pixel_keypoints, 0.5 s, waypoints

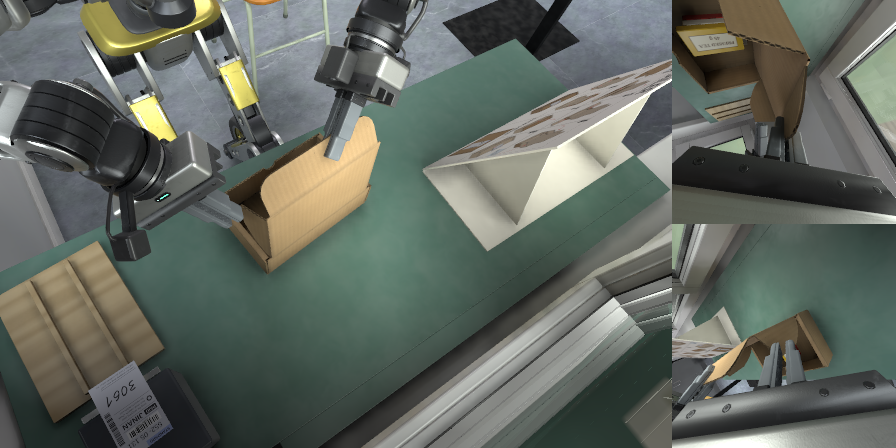R -135 -12 526, 44 33 83, -85 45 27, 7. L -6 -96 537, -37 91 19, 61 39 -69, 2. Base. Camera 663, 11 -42 -90

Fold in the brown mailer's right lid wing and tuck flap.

R306406397397467426373472436 L509252562491385527484385526 B500500500
